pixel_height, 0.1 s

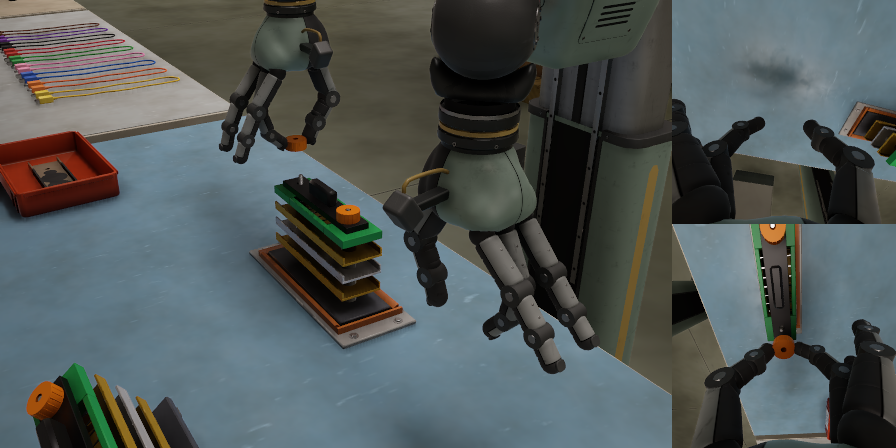R -55 304 860, 0 100 0, -87 0 -50, 20, tips 0 -20 144, 23 82 144, 0 18 146, -23 81 144. L 104 340 528, 0 100 0, -63 0 77, 44, tips 0 32 145, 23 -103 129, 0 -30 147, -23 -101 131. Base. Camera 488, -1 45 90, 100 1 0

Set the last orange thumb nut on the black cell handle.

R297135183499497499485t500511496i500500500m500482493r500497501 L463304148500500500501t500500500i500500500m500500500r500498498 B500500500
